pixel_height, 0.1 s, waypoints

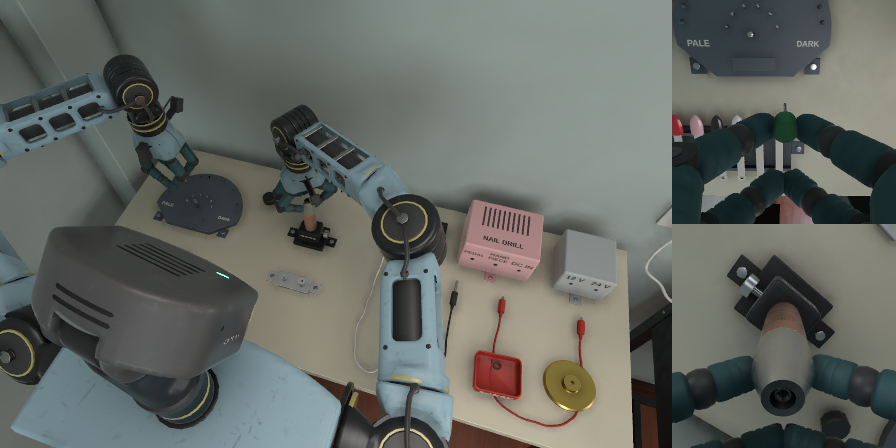R -82 801 590, 0 100 0, -92 0 -38, 18, tips 18 -17 108, 19 17 109, -19 5 104, -19 -5 104. L -325 688 579, 0 100 0, 95 0 -30, 8, tips 18 12 130, 19 -12 131, -19 -6 130, -19 6 130. Base. Camera 901, -2 83 56, 100 2 0

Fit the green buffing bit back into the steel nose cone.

R303205101500476500485t500512492i500480484m500492493r500508493 L174175215500500500492t500493497i501513494m500512494r500488494 B500500500
